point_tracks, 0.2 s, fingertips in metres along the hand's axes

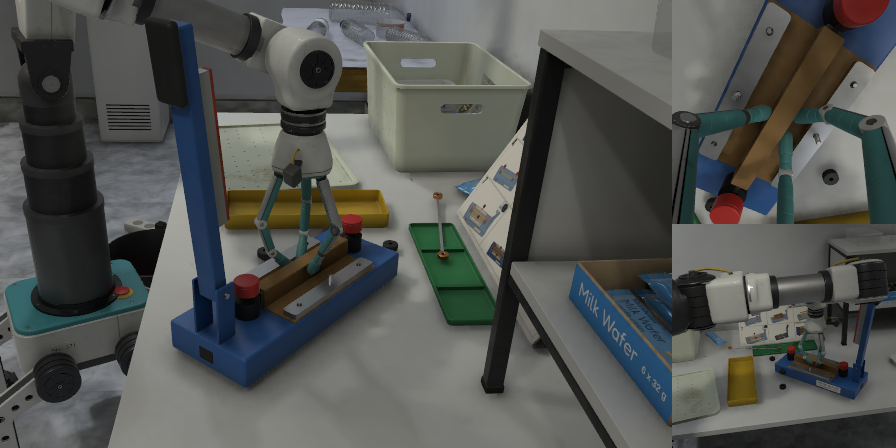R -52 55 1001, -4 89 45, -80 -30 51, 23, tips 0 -21 199, 13 10 198, -13 10 198. Base. Camera 1282, 4 -89 -45
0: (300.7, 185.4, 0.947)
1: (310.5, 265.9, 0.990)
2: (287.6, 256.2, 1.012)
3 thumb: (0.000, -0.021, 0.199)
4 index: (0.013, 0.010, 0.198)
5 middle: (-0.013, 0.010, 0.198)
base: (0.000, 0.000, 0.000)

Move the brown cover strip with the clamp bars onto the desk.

0: (300.8, 185.2, 0.947)
1: (305.0, 263.4, 0.995)
2: (293.0, 258.4, 1.007)
3 thumb: (0.000, -0.004, 0.194)
4 index: (0.004, -0.005, 0.194)
5 middle: (-0.006, -0.004, 0.194)
